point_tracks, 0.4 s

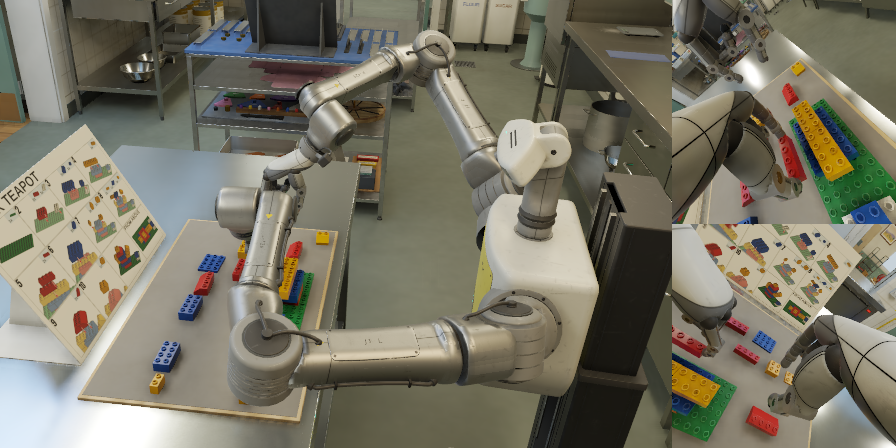R -121 -33 1439, -4 87 50, -99 -10 10, 24, tips 14 22 134, 16 79 136, 7 47 80, -11 43 71. L -155 96 1351, -3 87 50, -11 49 -86, 39, tips 12 -12 134, 17 -86 135, 7 -48 68, -11 -47 60. Base. Camera 1702, 3 -87 -50
0: (281.0, 159.2, 1.379)
1: (290.7, 209.2, 1.436)
2: (271.4, 207.2, 1.441)
3: (0.014, 0.022, 0.134)
4: (0.016, 0.079, 0.136)
5: (0.007, 0.047, 0.080)
6: (-0.011, 0.043, 0.071)
10: (260.2, 218.8, 1.291)
11: (258.7, 276.2, 1.325)
12: (264.5, 260.7, 1.376)
13: (0.012, -0.012, 0.134)
14: (0.017, -0.086, 0.135)
15: (0.007, -0.048, 0.068)
16: (-0.011, -0.047, 0.060)
base: (0.000, 0.000, 0.000)

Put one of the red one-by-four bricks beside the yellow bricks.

0: (280.4, 147.8, 1.433)
1: (289.8, 196.3, 1.491)
2: (271.2, 194.4, 1.495)
5: (0.007, 0.047, 0.079)
6: (-0.011, 0.044, 0.071)
10: (271.4, 217.7, 1.312)
11: (270.5, 272.2, 1.353)
12: (274.4, 260.9, 1.391)
13: (0.013, -0.029, 0.132)
14: (0.018, -0.069, 0.133)
16: (-0.011, -0.046, 0.060)
